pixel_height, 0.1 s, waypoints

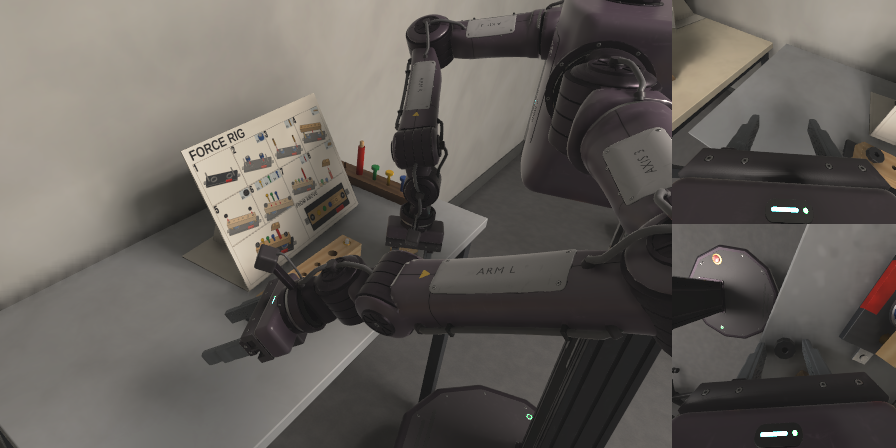R 187 669 837, 0 100 0, -99 0 15, 51. L -128 524 499, -80 58 17, 21 0 98, 70. Base. Camera 684, 3 55 83, 100 -5 0

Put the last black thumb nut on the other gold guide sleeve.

R407270015500500501460 L224333160 B501501500
